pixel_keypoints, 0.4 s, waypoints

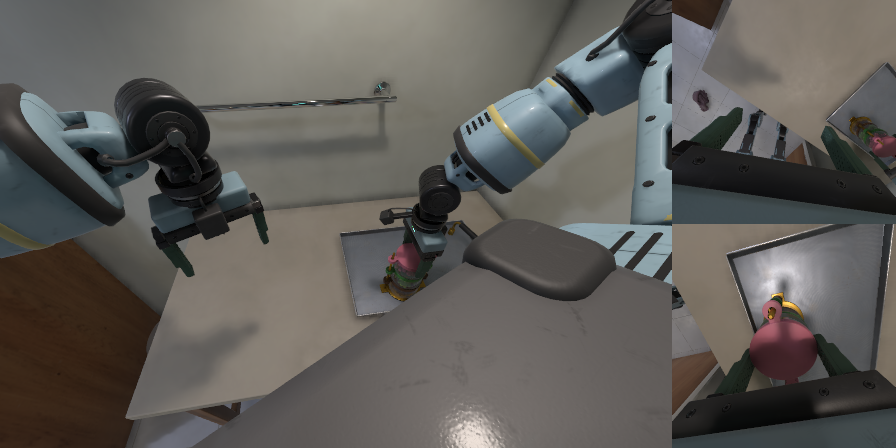R 189 83 607, 0 70 72, -15 -71 69, 80. L -175 43 400, 0 70 71, 84 -38 38, 110. Base. Camera 1407, 0 -70 -71

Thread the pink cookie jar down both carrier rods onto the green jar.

R588499501586580489568522512 L362450501 B500500500
